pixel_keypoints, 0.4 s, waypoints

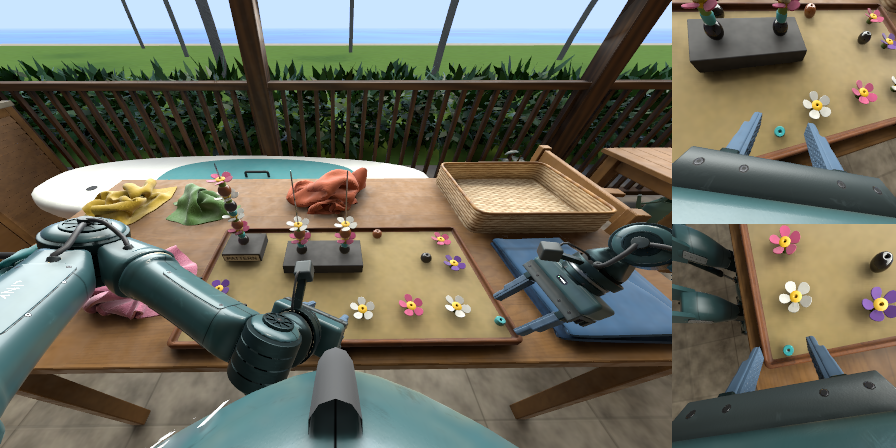R 345 172 440, -47 67 57, -1 -65 76, 61. L -18 175 434, 27 19 94, 91 27 -31, 60. Base. Head 0 41. Camera 481, 0 -75 -66

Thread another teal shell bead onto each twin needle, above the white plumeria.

R740581500681646531666612473 L464656500501640512479625489 B500500500 E499500
